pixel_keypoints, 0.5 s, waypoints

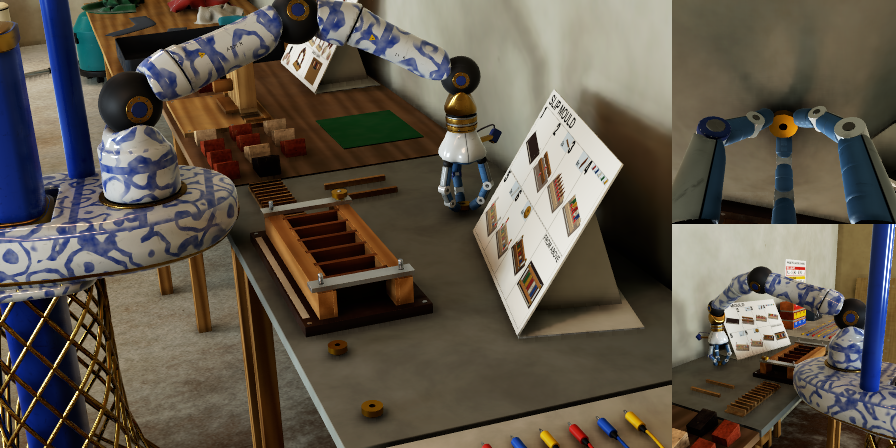R 248 -42 2103, 6 93 36, 15 35 -93, 23, tips 0 -20 146, 17 10 145, -16 10 146. Base. Camera 1638, -7 -93 -37

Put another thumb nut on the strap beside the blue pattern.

R623361495623445492626452499t500511495i488492494m511493494 B500500500
